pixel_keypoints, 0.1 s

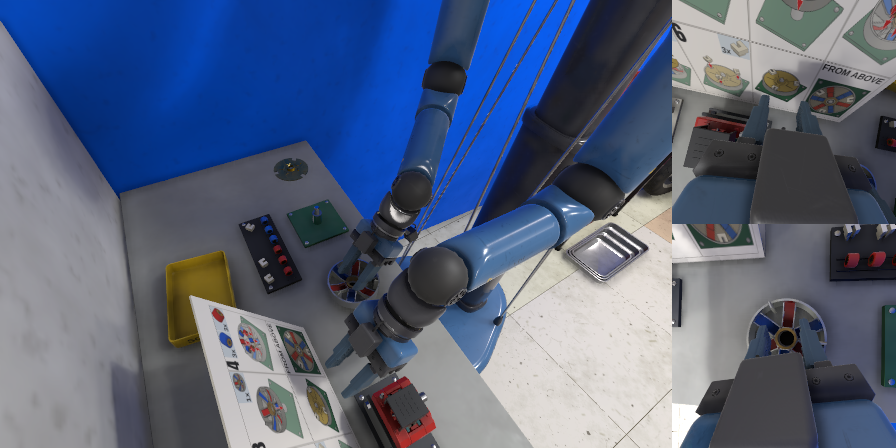R 35 113 736, -49 79 37, -60 -61 52, 42. L 12 234 531, -54 75 39, -51 -65 56, 40. Base. Camera 681, 1 -65 -76

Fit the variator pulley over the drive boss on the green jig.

R545516507524595507507565507 L553650500 B500500500
